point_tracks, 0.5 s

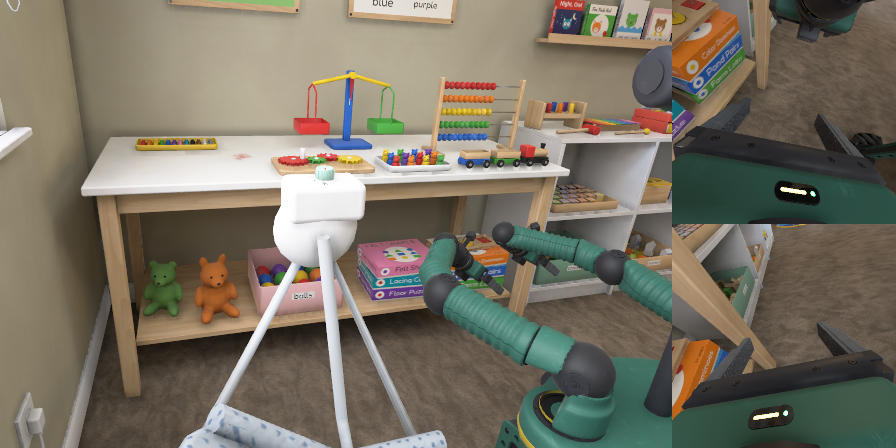R 704 137 1611, 70 41 59, 47 36 -81, 110. L 484 187 1516, 64 48 60, 48 36 -80, 110. Base. Camera 912, 6 -92 -38
0: (523.6, 249.9, 1.540)
1: (524.6, 255.1, 1.663)
2: (555.5, 271.4, 1.559)
10: (467.0, 264.7, 1.444)
11: (499.7, 290.2, 1.464)
12: (470.3, 271.8, 1.568)
base: (0.000, 0.000, 0.000)

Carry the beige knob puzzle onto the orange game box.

0: (523.4, 250.0, 1.541)
1: (524.5, 255.3, 1.664)
2: (555.4, 271.5, 1.559)
10: (466.9, 264.8, 1.445)
11: (499.6, 290.3, 1.464)
12: (470.1, 272.0, 1.569)
base: (-0.006, 0.000, 0.000)
